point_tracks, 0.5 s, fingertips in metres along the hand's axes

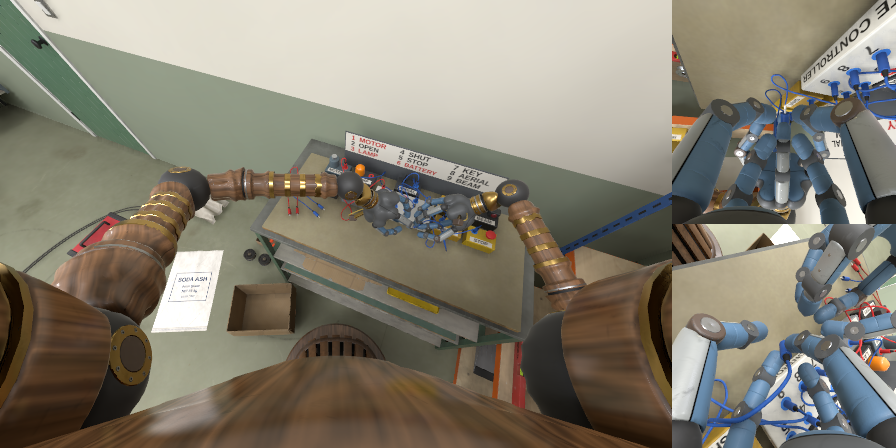R 307 1 871, -72 32 62, 2 -88 48, 58, tips 0 -39 179, 15 0 181, 0 39 179, -13 0 180. L 236 -8 854, 70 35 62, -50 -37 78, 34, tips 0 26 179, 26 0 179, 0 -27 179, -27 0 179. Base. Head 0 60. Camera 919, 0 -50 -87
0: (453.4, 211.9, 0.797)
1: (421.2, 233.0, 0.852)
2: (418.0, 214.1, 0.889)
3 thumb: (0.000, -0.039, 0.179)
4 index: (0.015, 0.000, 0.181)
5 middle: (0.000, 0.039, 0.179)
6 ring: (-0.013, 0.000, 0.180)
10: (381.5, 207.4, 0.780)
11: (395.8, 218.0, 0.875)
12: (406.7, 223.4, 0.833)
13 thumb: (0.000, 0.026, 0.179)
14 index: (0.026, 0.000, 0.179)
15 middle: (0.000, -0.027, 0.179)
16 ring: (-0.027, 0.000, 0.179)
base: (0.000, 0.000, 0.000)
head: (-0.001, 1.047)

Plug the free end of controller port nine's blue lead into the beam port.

0: (453.3, 211.9, 0.796)
1: (420.1, 227.1, 0.863)
2: (418.8, 219.6, 0.878)
3 thumb: (0.000, -0.012, 0.179)
4 index: (0.002, 0.000, 0.173)
5 middle: (0.000, 0.017, 0.180)
6 ring: (-0.004, 0.001, 0.174)
10: (381.4, 207.3, 0.780)
11: (395.7, 217.9, 0.875)
12: (406.6, 223.3, 0.833)
16 ring: (-0.028, 0.000, 0.179)
head: (0.001, 1.048)
